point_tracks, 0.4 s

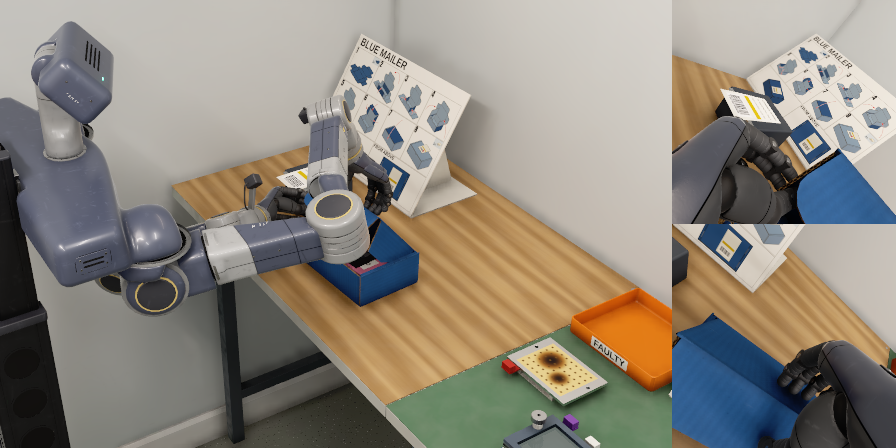R 39 -33 2028, -15 89 43, 79 -15 59, 52, tips 15 13 124, 21 80 125, 4 81 125, -12 81 122, -28 83 109. L -42 -40 2132, 94 8 34, 26 52 -82, 3, tips 16 -37 124, 21 -56 124, 4 -55 126, -12 -48 120, -27 -52 109. Base. Camera 1221, 0 -85 -53
0: (364.7, 149.8, 1.976)
1: (340.2, 208.8, 2.006)
2: (369.0, 203.6, 2.049)
3: (0.015, 0.013, 0.124)
4: (0.021, 0.080, 0.125)
5: (0.004, 0.081, 0.125)
6: (-0.012, 0.081, 0.122)
7: (-0.028, 0.083, 0.109)
10: (258.5, 198.7, 2.091)
11: (315.7, 206.6, 2.123)
12: (313.1, 201.0, 2.141)
13: (0.016, -0.037, 0.124)
14: (0.021, -0.056, 0.124)
15: (0.004, -0.055, 0.126)
16: (-0.012, -0.048, 0.120)
17: (-0.027, -0.052, 0.109)
base: (0.000, 0.000, 0.000)

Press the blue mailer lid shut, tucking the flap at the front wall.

0: (364.2, 154.2, 1.976)
1: (340.6, 213.1, 2.009)
2: (369.5, 207.2, 2.050)
3: (0.015, 0.014, 0.124)
4: (0.021, 0.081, 0.125)
5: (0.004, 0.080, 0.125)
6: (-0.012, 0.080, 0.122)
10: (257.6, 199.2, 2.090)
11: (316.7, 210.9, 2.109)
12: (310.5, 197.8, 2.153)
13: (0.015, -0.023, 0.124)
14: (0.021, -0.072, 0.125)
15: (0.004, -0.071, 0.125)
16: (-0.012, -0.066, 0.121)
17: (-0.027, -0.074, 0.109)
